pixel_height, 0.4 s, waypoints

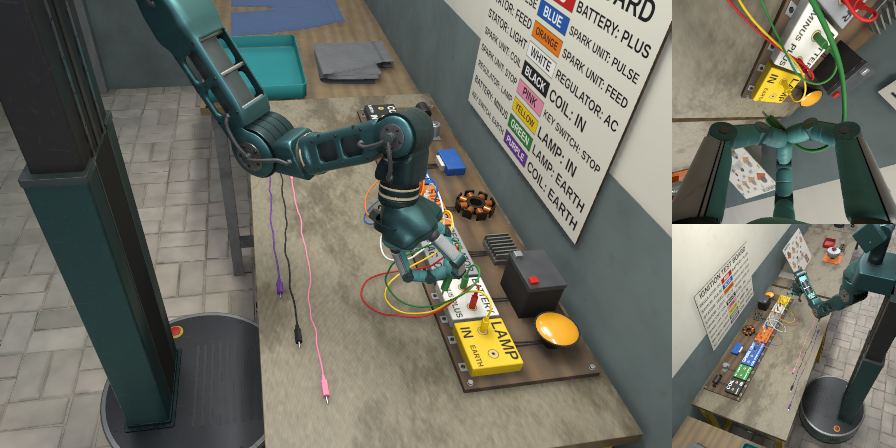R 194 590 578, 63 75 -20, 78 -59 20, 1, tips 0 -5 133, 9 5 138, -9 5 138. Base. Camera 755, 2 65 76, 100 -3 0

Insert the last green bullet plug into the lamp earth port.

R495302152524533472499t500508495i482490484m519489483
